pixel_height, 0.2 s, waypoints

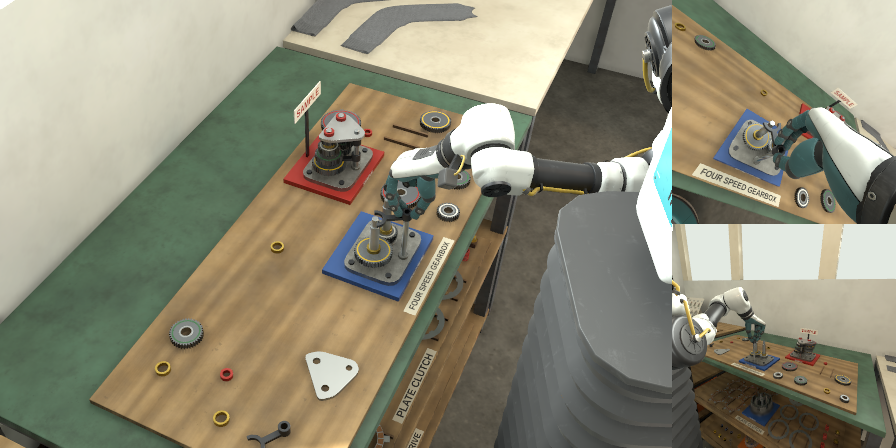R 128 923 967, -2 100 -2, -88 -1 48, 11, tips 15 34 124, 24 60 125, 6 60 125, -10 43 56, -22 42 51. Camera 1074, 0 70 71, 100 -1 0

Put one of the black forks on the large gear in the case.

R407215137500500500489t502514495i498493498m500494497r500500500l501499501
